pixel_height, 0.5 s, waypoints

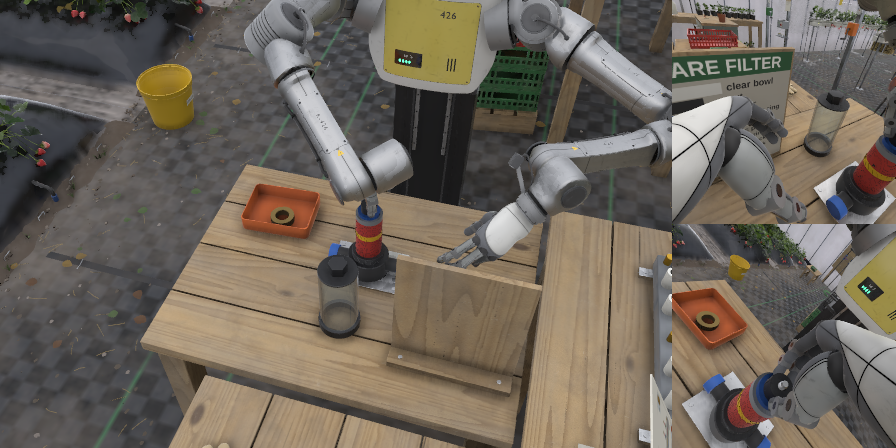R 46 975 963, 0 100 0, -7 0 100, 23, tips 15 30 134, 26 71 135, 6 69 135, -11 47 60. L 217 984 854, -55 76 34, 53 0 85, 85, tips 10 0 134, 25 -101 136, 7 -101 135, -11 -44 71. Base. Camera 1186, -2 73 68, 100 2 0

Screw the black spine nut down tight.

R368203212501617499485t501527491i498486495m500490496r500500500 L457244202500500500501t500500500i500500500m500500500r500500500 B500500500
